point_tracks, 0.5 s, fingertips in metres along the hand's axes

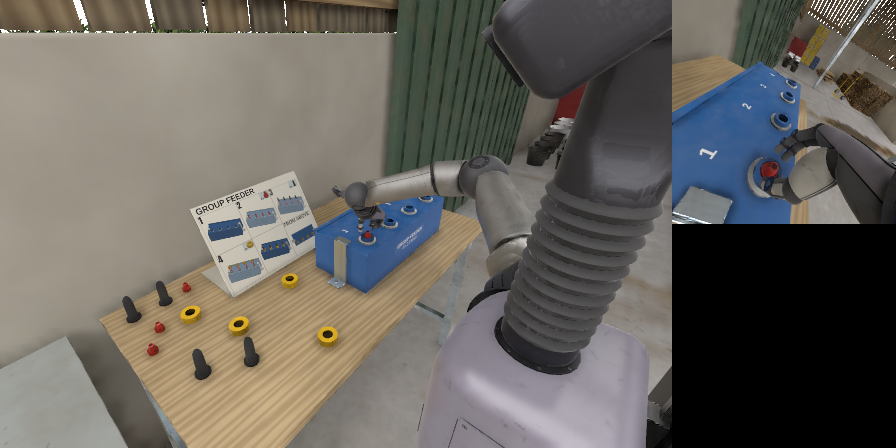R 95 11 1000, -19 67 72, 82 -29 49, 32, tips 13 17 105, 21 62 106, 5 61 104, -8 34 52. Base. Camera 713, 0 -86 -50
0: (376.8, 198.1, 0.914)
1: (359.1, 229.0, 0.987)
2: (372.3, 224.0, 1.013)
3 thumb: (0.013, 0.017, 0.105)
4 index: (0.021, 0.062, 0.106)
5 middle: (0.005, 0.061, 0.104)
6 ring: (-0.008, 0.034, 0.052)
base: (0.000, 0.000, 0.000)

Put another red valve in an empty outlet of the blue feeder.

0: (375.1, 197.7, 0.911)
1: (356.3, 228.8, 0.982)
2: (371.1, 222.8, 1.012)
3 thumb: (0.012, 0.013, 0.105)
4 index: (0.020, 0.066, 0.106)
5 middle: (0.005, 0.065, 0.106)
6 ring: (-0.008, 0.034, 0.055)
base: (0.000, 0.000, 0.001)
